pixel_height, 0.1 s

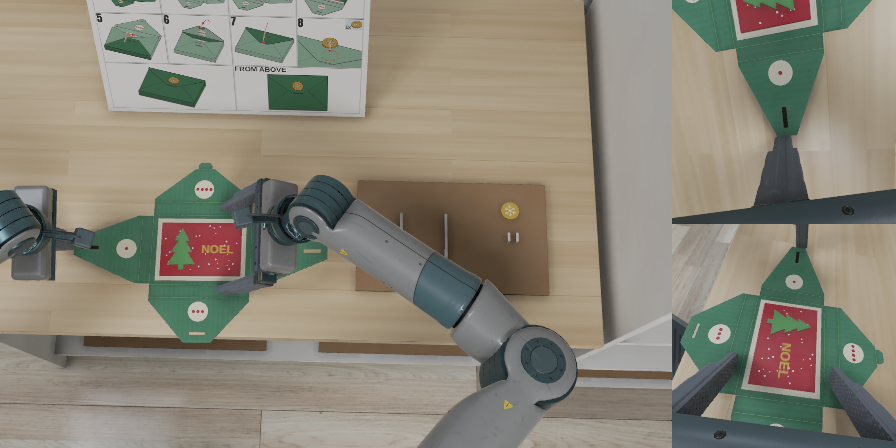R -162 1317 338, -57 82 1, 1 0 100, 122. L -415 1312 344, -1 99 17, 1 17 -99, 0. Base. Camera 1335, 0 96 27, 100 0 0

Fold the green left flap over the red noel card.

R228248010500500499501 L068235054482503493500 B500500500
